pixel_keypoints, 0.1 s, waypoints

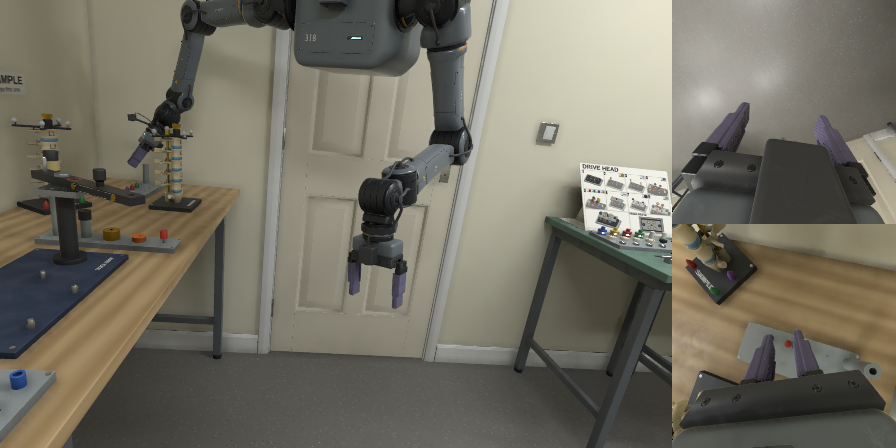R -729 -221 1416, -57 82 -6, -51 -30 81, 28. L 82 148 828, -2 97 23, -80 -16 58, 94. Base. Camera 1213, 11 -95 -29

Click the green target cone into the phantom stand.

R315374500296417501295413500 L540521500516593500562614501 B500500500
